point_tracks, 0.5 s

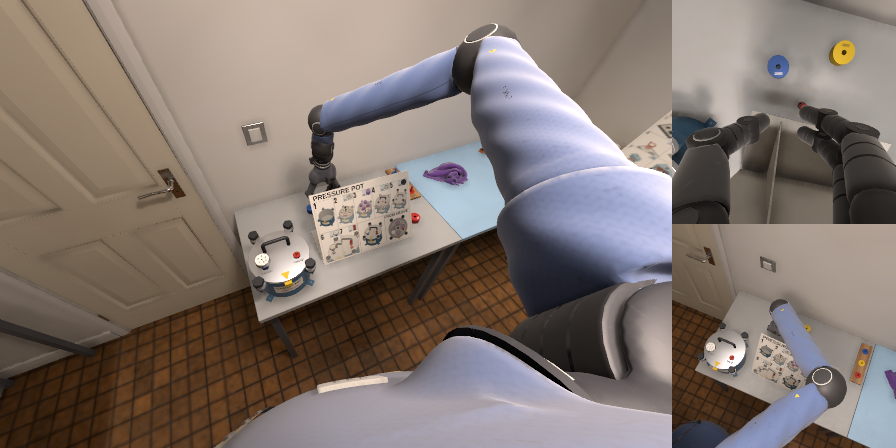R -58 -118 1058, -5 55 83, 85 -42 32, 37, tips 0 -30 177, 15 29 178, -15 29 178. Base. Head -19 50. Camera 909, 0 -63 -77
0: (321.5, 175.0, 0.958)
1: (315.5, 197.7, 1.049)
2: (327.3, 192.6, 1.067)
3: (0.000, -0.030, 0.177)
4: (0.015, 0.029, 0.178)
5: (-0.015, 0.029, 0.178)
base: (0.000, 0.000, 0.000)
head: (-0.331, 0.878)

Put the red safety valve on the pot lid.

0: (331.6, 179.8, 1.022)
1: (326.0, 202.6, 1.105)
2: (337.2, 198.0, 1.124)
3: (0.000, -0.031, 0.177)
4: (0.015, 0.030, 0.178)
5: (-0.015, 0.030, 0.178)
head: (-0.330, 0.878)
